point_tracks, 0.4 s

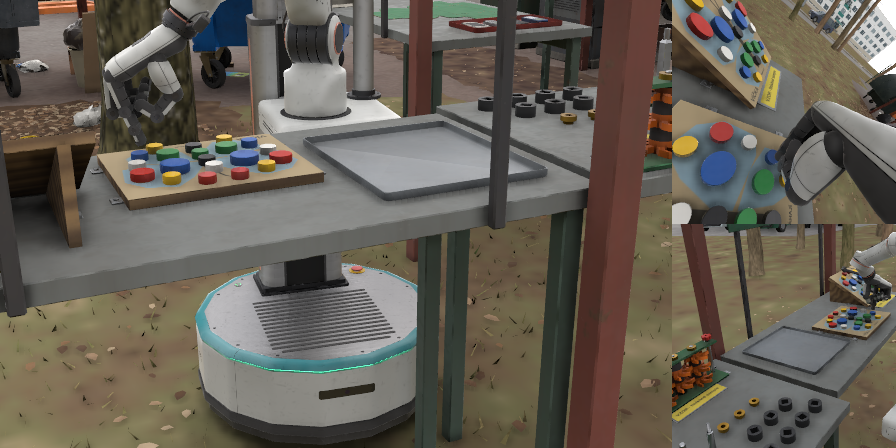R -343 -157 1629, 1 94 35, -99 6 -12, 0, tips 30 62 114, 25 68 177, 9 62 106, -14 57 94, -31 55 85. Camera 483, -1 -94 -35
0: (134.2, 66.0, 1.587)
1: (146.1, 133.6, 1.630)
2: (134.6, 134.1, 1.627)
3: (0.030, 0.062, 0.114)
4: (0.025, 0.068, 0.177)
5: (0.009, 0.062, 0.106)
6: (-0.014, 0.057, 0.094)
7: (-0.031, 0.055, 0.085)

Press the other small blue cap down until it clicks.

0: (133.7, 80.4, 1.595)
1: (145.6, 147.2, 1.638)
2: (134.1, 147.8, 1.636)
3: (0.030, 0.063, 0.115)
4: (0.025, 0.067, 0.177)
